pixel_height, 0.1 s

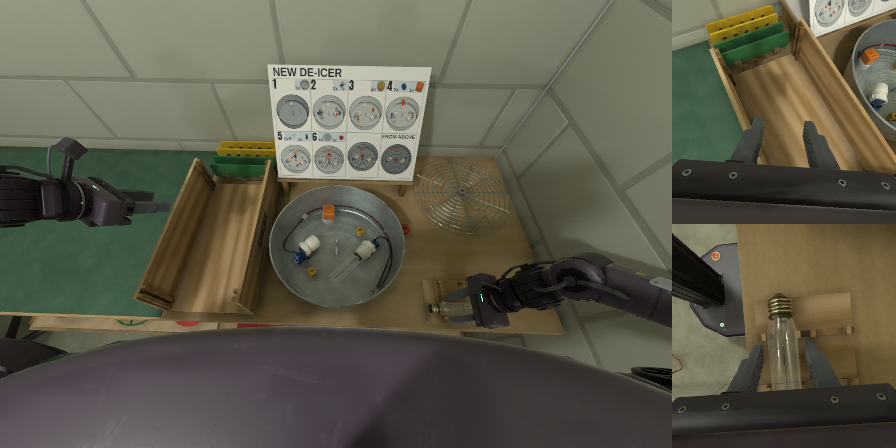R 302 660 142, -38 93 1, 4 0 100, 46. L -390 437 318, 34 77 55, 85 0 -53, 43. Base. Camera 686, 0 86 51, 100 0 0

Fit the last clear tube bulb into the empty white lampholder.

R453308025501500500482 L154200249 B500500500
